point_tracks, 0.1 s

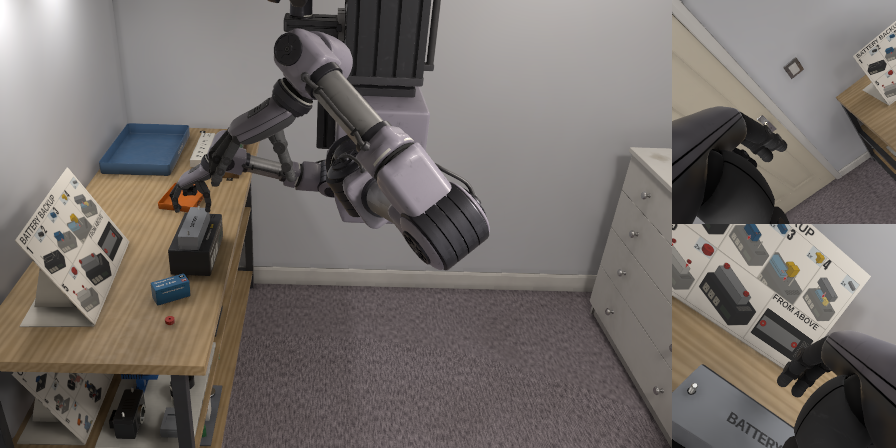R -424 -49 1903, -4 86 50, -100 -4 -1, 72, tips 15 4 124, 24 90 125, 5 90 125, -11 40 66, -27 38 59. L -133 -82 1053, -4 87 50, 100 3 2, 96, tips 15 12 123, 26 -105 124, 5 -106 125, -16 -106 122, -40 -102 103. Base. Camera 1099, 4 -87 -50
0: (189.0, 169.8, 1.842)
1: (207.3, 207.3, 1.903)
2: (176.3, 205.9, 1.902)
3: (0.015, 0.004, 0.124)
4: (0.024, 0.090, 0.125)
5: (0.005, 0.090, 0.125)
6: (-0.011, 0.040, 0.066)
7: (-0.027, 0.038, 0.059)
10: (252.2, 102.5, 0.994)
11: (289.4, 174.1, 1.055)
12: (218.5, 171.7, 1.052)
13: (0.015, 0.012, 0.123)
14: (0.026, -0.105, 0.124)
15: (0.005, -0.106, 0.125)
16: (-0.016, -0.106, 0.122)
17: (-0.040, -0.102, 0.103)
base: (0.000, 0.000, 0.000)

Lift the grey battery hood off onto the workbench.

0: (189.7, 177.8, 1.854)
1: (208.0, 214.9, 1.914)
2: (177.3, 213.7, 1.913)
4: (0.025, 0.090, 0.125)
5: (0.005, 0.091, 0.125)
